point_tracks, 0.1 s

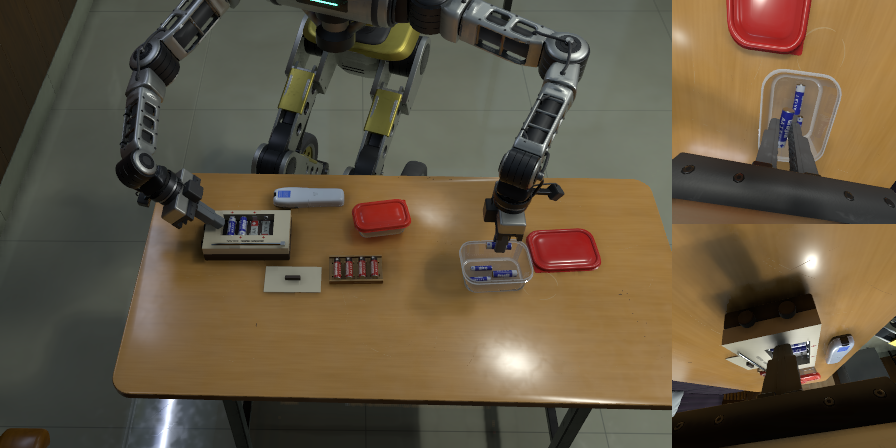R -248 -5 1532, 66 49 57, 1 -77 64, 0. L 325 37 1451, 0 64 76, -6 76 -64, 13. Base. Camera 1755, -1 -64 -77
0: (171.3, 191.3, 1.464)
1: (215.9, 224.4, 1.526)
2: (217.0, 217.1, 1.539)
10: (509.8, 201.2, 1.360)
11: (499.7, 248.1, 1.441)
12: (498.2, 235.1, 1.462)
base: (0.000, 0.000, 0.000)

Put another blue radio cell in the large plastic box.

0: (172.2, 194.3, 1.472)
1: (216.0, 227.4, 1.535)
2: (217.1, 219.9, 1.548)
10: (519.7, 204.8, 1.359)
11: (509.4, 248.1, 1.446)
12: (507.6, 240.1, 1.458)
